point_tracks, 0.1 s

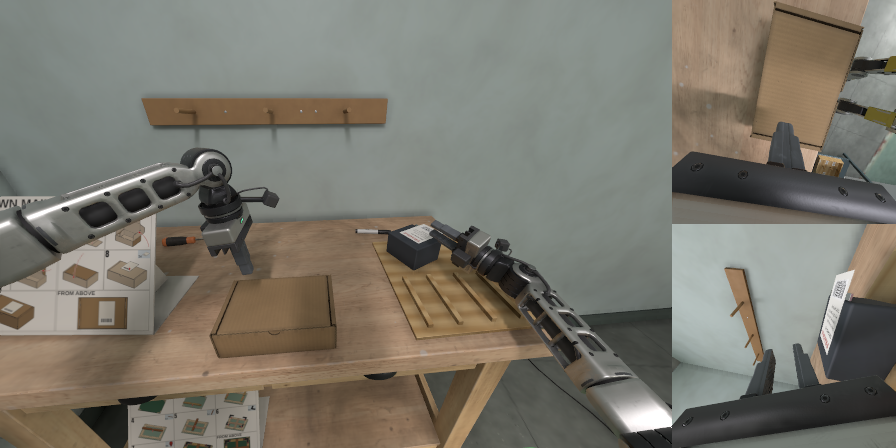R 268 15 621, -58 -51 64, 19 68 71, 26. L -184 90 476, 12 87 48, 9 48 -87, 0. Base. Camera 1330, 0 -88 -47
0: (478.5, 255.4, 0.544)
1: (436.0, 222.8, 0.604)
2: (433.9, 234.2, 0.637)
10: (224.9, 215.1, 0.418)
11: (244.4, 269.7, 0.467)
12: (246.8, 263.5, 0.485)
base: (0.000, 0.000, 0.000)

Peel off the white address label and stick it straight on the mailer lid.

0: (486.5, 246.3, 0.554)
1: (448.2, 215.3, 0.632)
2: (445.1, 228.8, 0.658)
10: (225.0, 215.1, 0.418)
11: (244.4, 269.8, 0.467)
12: (246.8, 263.5, 0.485)
